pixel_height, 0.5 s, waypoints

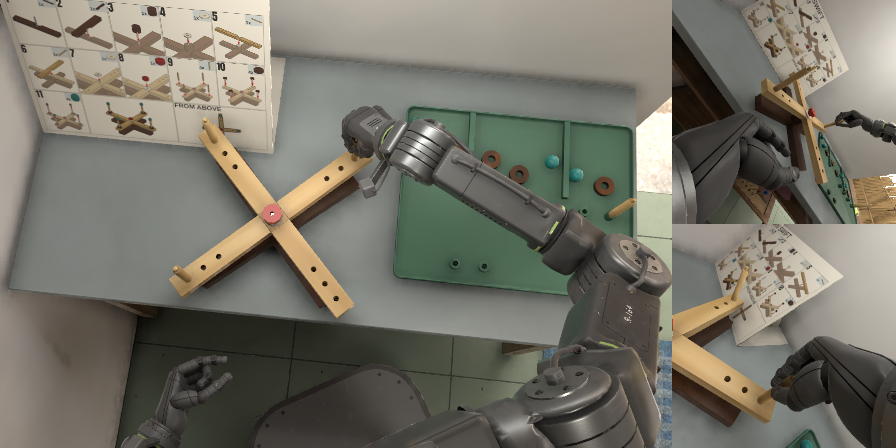R 28 994 381, -12 99 0, -57 -7 82, 1, tips 12 30 104, 19 39 104, 4 50 105, -9 36 47, -18 35 43. L -174 1023 33, 91 -1 41, 37 -41 -83, 8, tips 12 -25 105, 13 -54 106, 6 -37 62, -8 -33 55, -18 -33 50. Base. Camera 1130, 0 97 25, 100 0 0

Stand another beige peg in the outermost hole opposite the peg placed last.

R354146136500500500508t500496500i500505500m500505500r500499500l500500500 L221369107500500500501t500500500i499500500m500500500r500500500l500500500 B500500500
